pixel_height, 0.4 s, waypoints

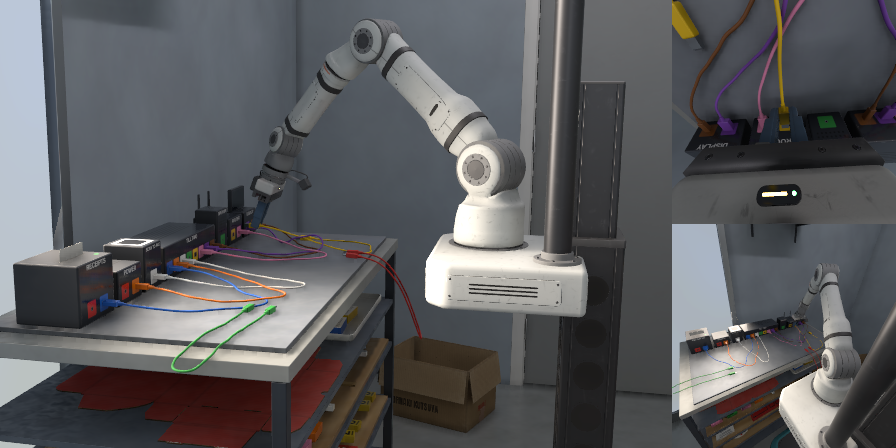R -202 365 2131, -34 94 8, -22 0 -98, 14. Base. Camera 434, 0 17 99, 100 0 0

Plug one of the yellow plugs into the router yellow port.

R252231044500500501486 B500500500
